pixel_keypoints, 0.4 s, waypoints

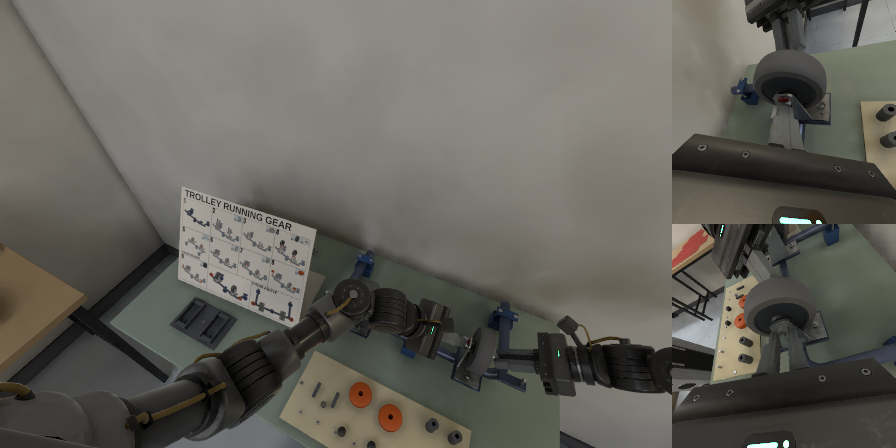R 355 291 661, -78 19 59, 43 -51 74, 12. L 275 261 689, 83 42 37, -39 91 -18, 0. Base. Camera 816, 0 -69 -73

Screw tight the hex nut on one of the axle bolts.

R723685579664702504661700497 L583649499620680498623667498 B500500500
